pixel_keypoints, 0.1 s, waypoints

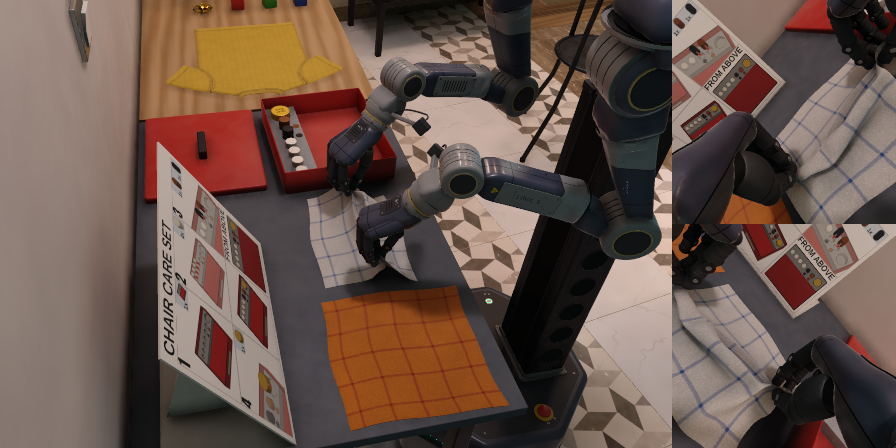R 28 -75 1245, -6 73 68, -83 34 -44, 0, tips 17 41 122, 23 56 126, 4 56 125, -12 50 122, -27 51 109. L 72 47 1118, -6 73 68, 100 9 -1, 0, tips 13 -35 123, 20 -42 123, 3 -45 124, -13 -47 122, -28 -49 109. Base. Camera 1633, 3 -73 -69

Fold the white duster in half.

R517369499517440499509444499t501518492i498486494m500493497r500501500l500500500 L546462499544537499533536499t504479491i499509496m502505497r500499500l500499500 B500500500
